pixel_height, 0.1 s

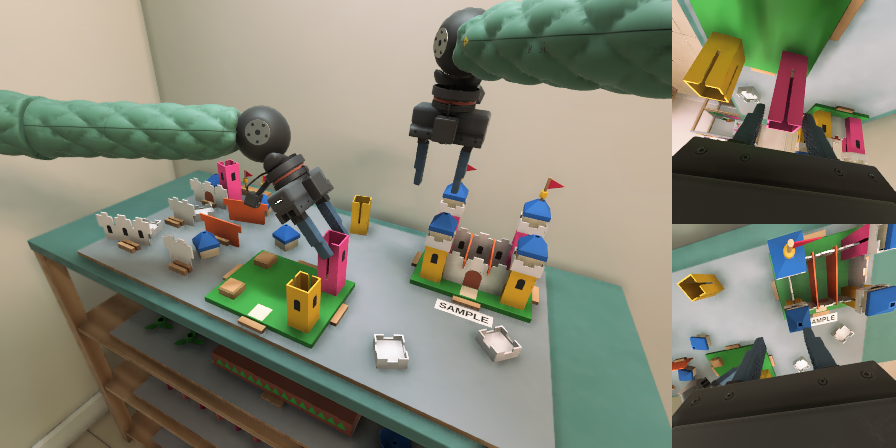R 184 227 548, 0 100 0, 90 0 -45, 53. L 11 321 488, 58 76 -29, 44 1 90, 53. Base. Camera 441, 2 51 86, 100 -5 0

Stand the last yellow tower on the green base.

R436182210 L330237126500500500500 B500500500
